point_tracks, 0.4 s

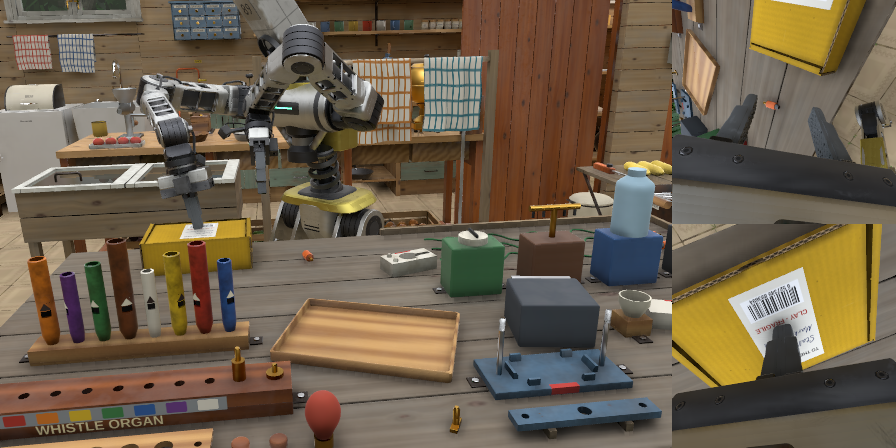R -314 -1 1282, 21 95 21, 98 -21 -4, 0. L -178 -98 1353, 10 94 -32, -10 33 94, 60. Base. Camera 469, -2 -95 -30
0: (182.4, 171.0, 1.256)
1: (192.4, 223.4, 1.282)
2: (200.9, 221.5, 1.281)
10: (257.9, 137.7, 1.392)
11: (261.1, 188.8, 1.391)
12: (260.3, 175.4, 1.316)
base: (0.000, 0.000, 0.000)

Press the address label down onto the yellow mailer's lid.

0: (184.1, 168.4, 1.288)
1: (193.8, 219.5, 1.314)
2: (202.1, 217.7, 1.313)
10: (257.9, 137.6, 1.392)
11: (261.0, 188.7, 1.391)
12: (260.3, 175.3, 1.316)
